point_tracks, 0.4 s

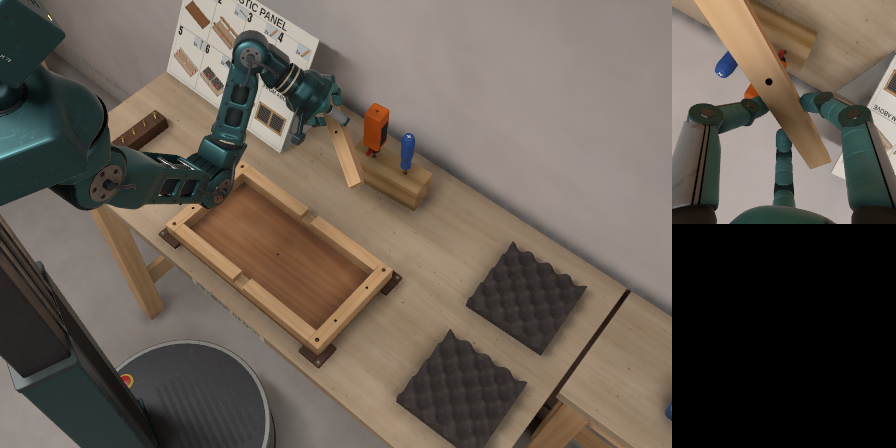R -4 -226 1439, 44 19 88, -68 -56 46, 35, tips 0 -24 152, 24 14 155, -23 13 151. Base. Camera 1351, 0 -55 -84
0: (305.3, 91.8, 1.334)
1: (342.4, 119.4, 1.426)
2: (323.9, 106.2, 1.452)
3: (0.000, -0.024, 0.152)
4: (0.024, 0.014, 0.155)
5: (-0.023, 0.013, 0.151)
base: (0.000, 0.000, 0.000)

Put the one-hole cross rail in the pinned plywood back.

0: (295.3, 114.9, 1.345)
1: (335.9, 132.1, 1.437)
2: (325.3, 118.5, 1.453)
3: (0.000, -0.019, 0.150)
4: (0.010, 0.006, 0.150)
5: (-0.018, 0.010, 0.150)
